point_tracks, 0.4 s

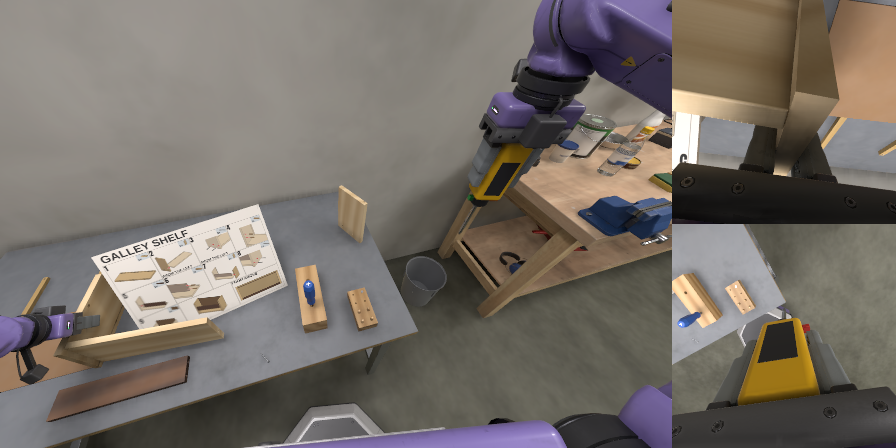R 261 -78 395, 0 67 74, 100 3 -3, 46. L -648 256 621, -10 25 96, -98 14 -14, 19. Base. Camera 760, 0 -67 -74
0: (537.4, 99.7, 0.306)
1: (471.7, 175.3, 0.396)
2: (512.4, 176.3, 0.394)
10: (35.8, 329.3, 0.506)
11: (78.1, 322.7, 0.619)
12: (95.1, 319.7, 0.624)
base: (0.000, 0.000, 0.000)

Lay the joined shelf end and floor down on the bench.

0: (539.4, 99.2, 0.305)
1: (475.9, 175.3, 0.395)
2: (510.6, 176.1, 0.393)
10: (42.5, 330.7, 0.520)
11: (88.0, 324.2, 0.634)
12: (96.3, 322.6, 0.636)
